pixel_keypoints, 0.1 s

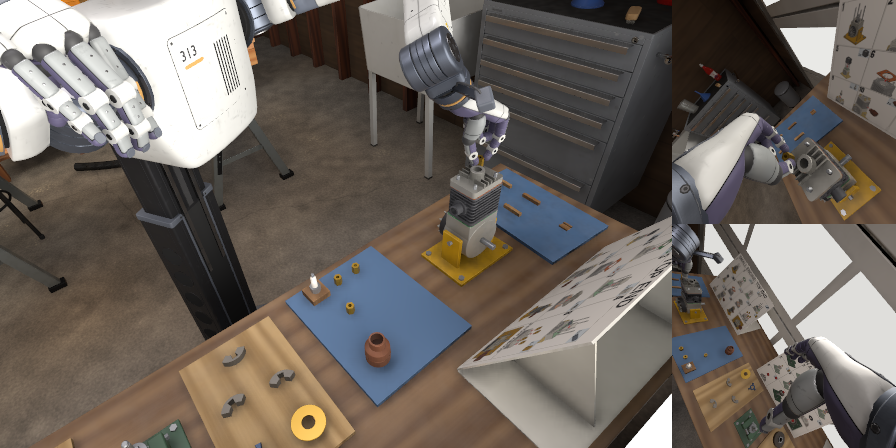R -220 -94 401, 11 74 67, 91 20 -37, 96, tips 15 -12 123, 21 106 124, 4 106 125, -13 107 122, -28 104 102. L 256 -120 768, 10 74 67, -90 35 -25, 2, tips 15 -35 124, 16 -61 125, 6 -43 73, -10 -40 65, -21 -39 59. Base. Camera 668, -10 -74 -67

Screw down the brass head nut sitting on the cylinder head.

R189136503222335502309356502 L651302501637397506647396496t501487495i502512496m500500498r500500498l501500498 B500500500
